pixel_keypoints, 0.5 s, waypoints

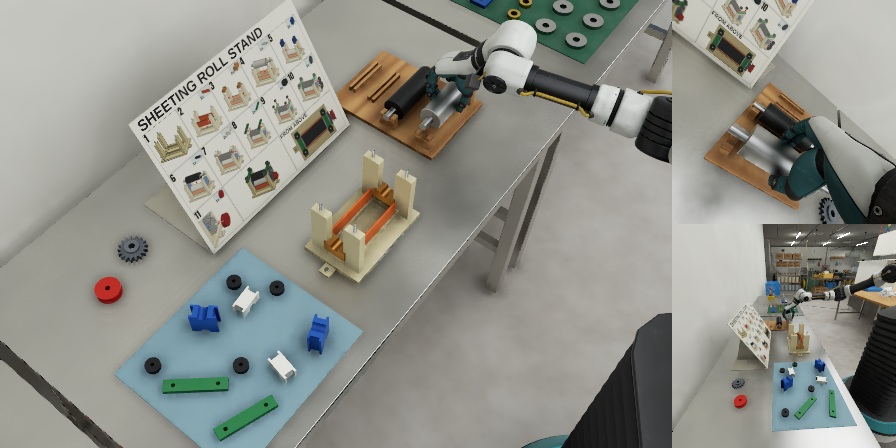R 231 -255 1591, 0 57 82, -79 -50 36, 43, tips 15 18 125, 24 76 125, 6 76 125, -10 43 56, -22 42 51. Base. Camera 1233, 0 -57 -82

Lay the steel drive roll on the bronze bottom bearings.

R620210487623286490603271486t504543484i498476494m499477492r500500500l500500500 B500500500
